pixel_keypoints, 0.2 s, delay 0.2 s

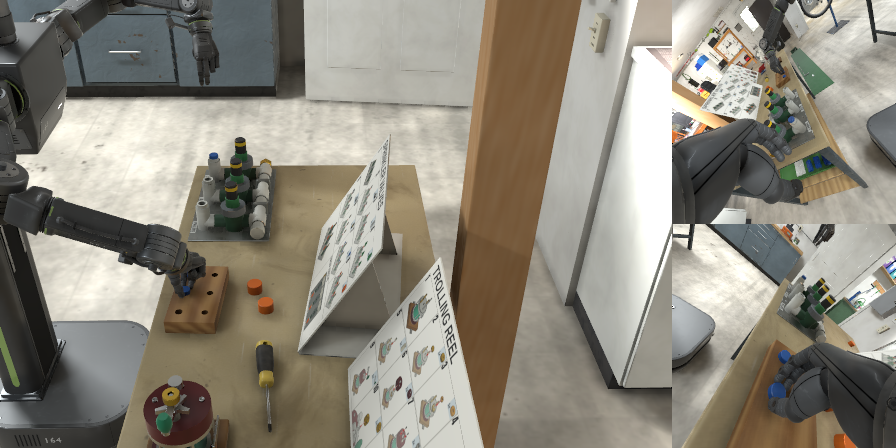R -311 131 1493, -1 83 56, 22 -55 81, 16, tips 13 24 105, 20 53 105, 5 53 105, -8 34 52, -17 33 47. L -361 -397 1980, 0 82 57, -29 -54 79, 31, tips 13 -17 105, 20 -61 105, 6 -61 105, -9 -34 55, -18 -32 50. Base. Camera 995, 1 -83 -56

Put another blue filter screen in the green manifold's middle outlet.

R340483484344562489348553481t501516495i499492498m500492497r500500497l500500498 L363218500t500500500i500501500m500500500r500500499l500500500 B500500500
